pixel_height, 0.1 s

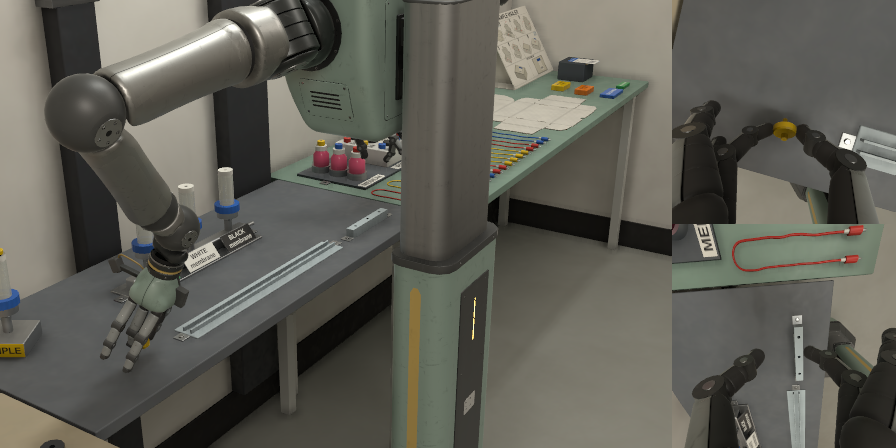R 92 652 2065, 2 100 -1, 84 -2 -55, 45, tips 0 -32 145, 23 102 129, 0 31 147, -23 102 129. L -346 757 1343, -34 94 10, 36 4 93, 23, tips 0 22 145, 23 -78 145, 0 -19 146, -23 -78 145. Base. Camera 806, 0 38 93, 100 1 0

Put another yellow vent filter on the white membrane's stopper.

R375153155500500500499t500501500i500500500m500500500r500500500 L143327062498487493485t500492498i500499500m500512496r500500500 B500500500
